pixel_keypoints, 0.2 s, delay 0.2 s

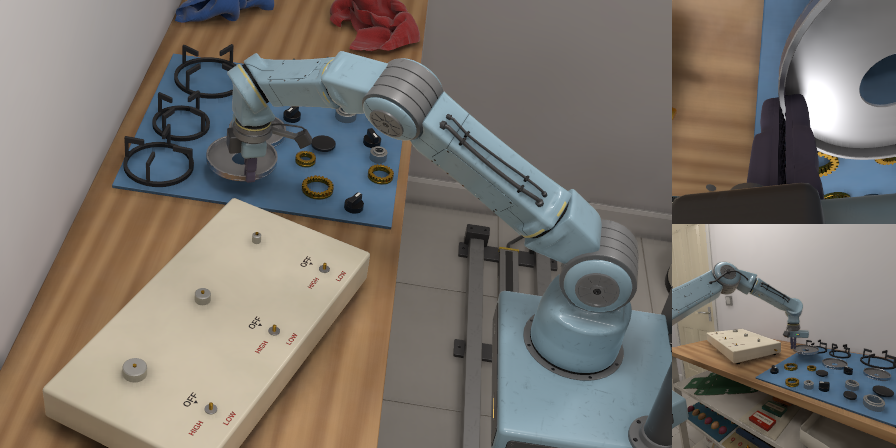R -156 -91 1945, -10 76 64, -25 -64 73, 2. Base. Camera 1252, 9 -76 -64

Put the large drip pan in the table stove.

R404328449402419452400410450 B500500500
